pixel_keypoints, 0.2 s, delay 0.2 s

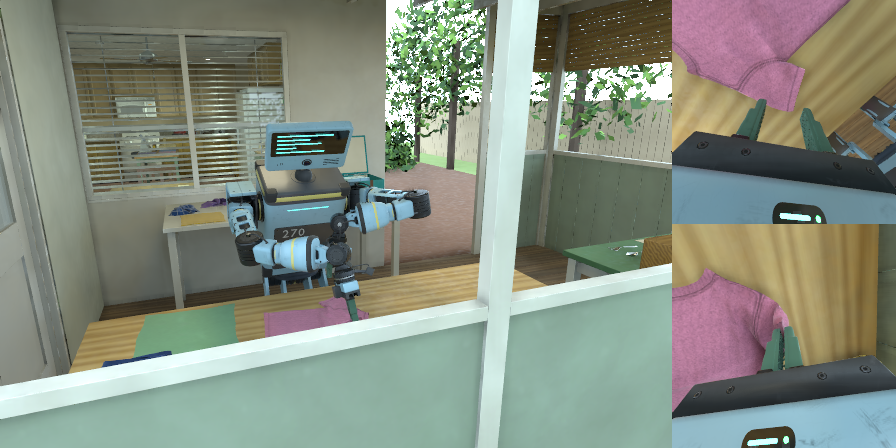R 58 297 1394, 24 97 0, 24 -6 -97, 4. L -5 201 1693, -8 98 16, -71 -17 68, 49. Base. Camera 1547, -2 -96 -26

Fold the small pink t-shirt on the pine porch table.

R507579509515633506516634512
